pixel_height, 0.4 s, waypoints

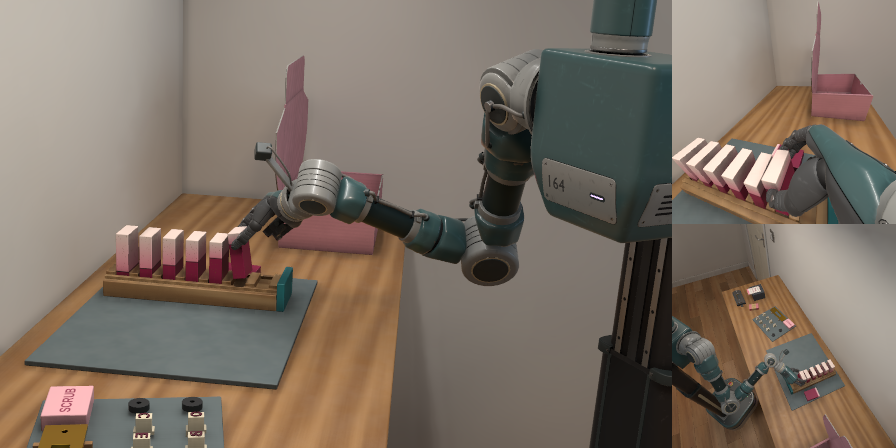R -142 466 1521, -66 74 12, 10 -7 99, 52, tips 15 14 124, 23 82 126, 6 80 125, -10 43 56, -22 41 51. Base. Camera 592, 1 28 96, 100 -5 0

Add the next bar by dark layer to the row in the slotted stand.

R241239119501500506486t502524496i499487499m499489497r500500500l501500500 B500500500
